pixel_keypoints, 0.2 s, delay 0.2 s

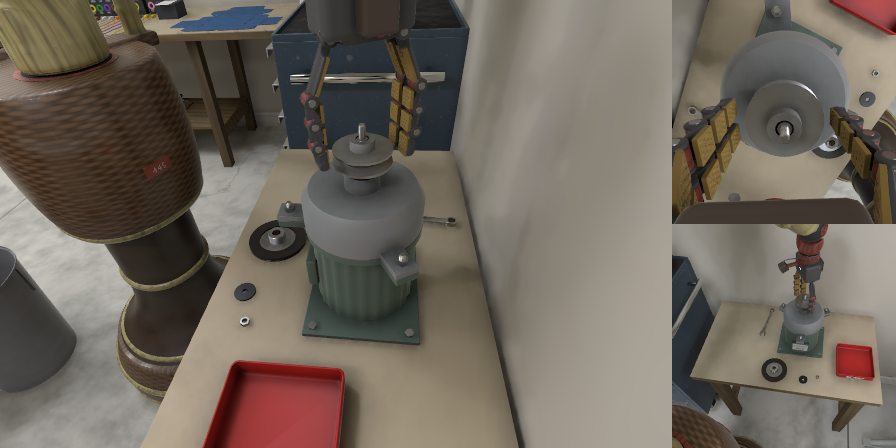R 31 -92 422, 6 75 66, -94 27 -22, 88. Camera 1191, -6 -75 -66

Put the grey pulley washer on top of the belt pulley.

R518128397549310408491329425
